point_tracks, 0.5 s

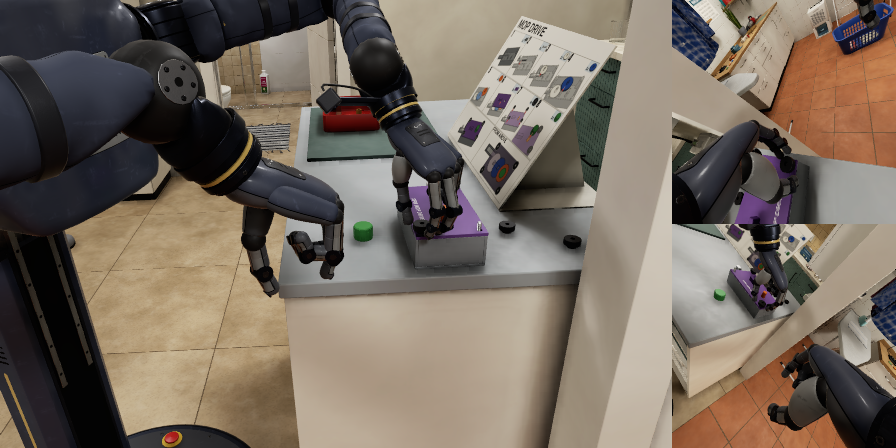R -35 49 528, 4 89 45, 90 -23 36, 27, tips 15 17 124, 15 75 125, 6 43 74, -10 41 66, -21 39 59. L 117 -3 741, 4 89 45, -63 -33 70, 32, tips 15 -23 124, 23 -70 126, 6 -70 125, -10 -41 64, -22 -39 58. Base. Camera 1286, -4 -89 -45
0: (288.8, 157.2, 0.474)
1: (276.5, 279.7, 0.519)
2: (320.8, 267.2, 0.536)
3: (0.015, 0.017, 0.124)
4: (0.015, 0.075, 0.125)
5: (0.006, 0.043, 0.074)
6: (-0.010, 0.041, 0.066)
7: (-0.021, 0.039, 0.059)
10: (423.1, 136.6, 0.687)
11: (406.4, 214.7, 0.760)
12: (434.5, 227.0, 0.723)
13: (0.015, -0.023, 0.124)
14: (0.023, -0.070, 0.126)
15: (0.006, -0.070, 0.125)
16: (-0.010, -0.041, 0.064)
17: (-0.022, -0.039, 0.058)
base: (0.000, 0.000, 0.000)

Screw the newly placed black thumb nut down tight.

0: (289.2, 157.5, 0.474)
1: (276.9, 279.9, 0.519)
2: (321.1, 267.5, 0.536)
3: (0.015, 0.018, 0.124)
5: (0.006, 0.043, 0.073)
7: (-0.021, 0.038, 0.059)
10: (424.0, 136.4, 0.686)
11: (402.1, 222.0, 0.739)
12: (439.7, 219.6, 0.741)
16: (-0.010, -0.040, 0.066)
17: (-0.022, -0.040, 0.059)
